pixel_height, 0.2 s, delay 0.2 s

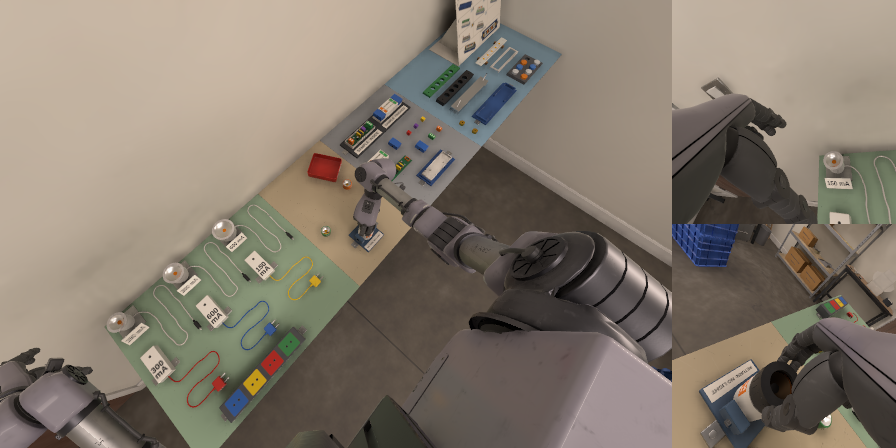R 116 892 345, -1 100 1, -33 0 -94, 50, tips 15 14 124, 23 80 126, 5 79 125, -12 43 55, -28 41 51. L -599 636 -76, -12 98 15, 96 15 -25, 96, tips 15 12 123, 26 -105 124, 5 -106 125, -16 -106 122, -40 -102 103. Base. Camera 998, 0 93 36, 100 0 0

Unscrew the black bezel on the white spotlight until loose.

R367224107500446498501t501499500i500501500m500501500r500500500l500500500 L057363362500500500500
